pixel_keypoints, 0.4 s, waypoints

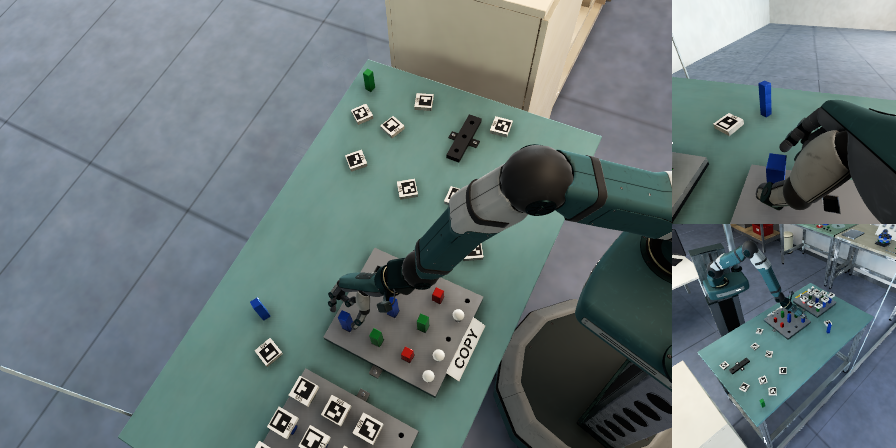R 18 199 1292, -26 81 53, -75 -52 42, 29, tips 16 16 125, 15 78 125, 6 43 74. Base. Camera 1322, -15 -45 -88

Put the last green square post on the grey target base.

R525554484517626488502609486t500501500i500500500m500500500 B500500500
